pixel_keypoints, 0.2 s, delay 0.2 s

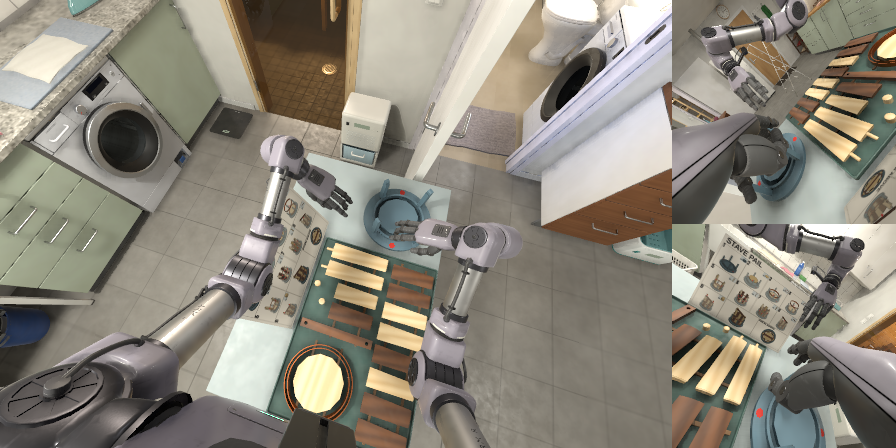R 240 68 706, -3 35 94, -87 -46 14, 50, tips 34 58 113, 28 126 114, 5 120 123, -18 130 111, -33 72 112. L -36 -72 766, 15 29 95, -86 -43 27, 26, tips 32 -83 88, 29 -131 110, 5 -116 124, -18 -123 115, -25 -29 94. Base. Head 18 69. Camera 917, 0 -36 -93

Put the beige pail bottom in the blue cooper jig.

R597515500587539502573528498t499525475i501504497m500500500r500500500l504480499 L479440500483462498493468502t500500500i501499499m500501499r500500500l500503494
